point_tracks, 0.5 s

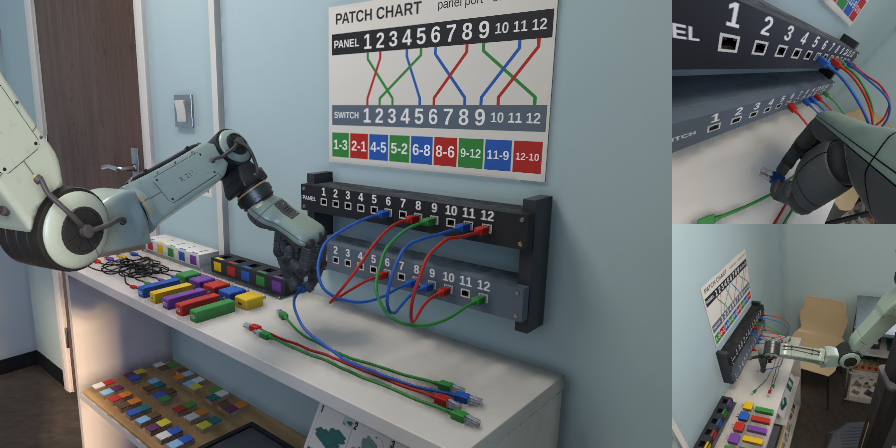R -61 104 1036, 2 95 32, 94 9 -33, 1, tips 20 42 148, 22 70 150, 8 54 76, -14 51 67. Base. Camera 411, 0 -98 -20
0: (298.0, 217.7, 0.997)
1: (295.6, 280.6, 1.040)
2: (306.2, 282.0, 1.033)
3: (0.020, 0.042, 0.148)
4: (0.022, 0.070, 0.150)
5: (0.008, 0.054, 0.076)
6: (-0.014, 0.051, 0.067)
base: (0.000, 0.000, 0.000)

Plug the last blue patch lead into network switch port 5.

0: (314.8, 203.8, 0.980)
1: (318.9, 268.7, 1.021)
2: (326.8, 270.8, 1.007)
3: (0.021, 0.053, 0.145)
4: (0.023, 0.059, 0.146)
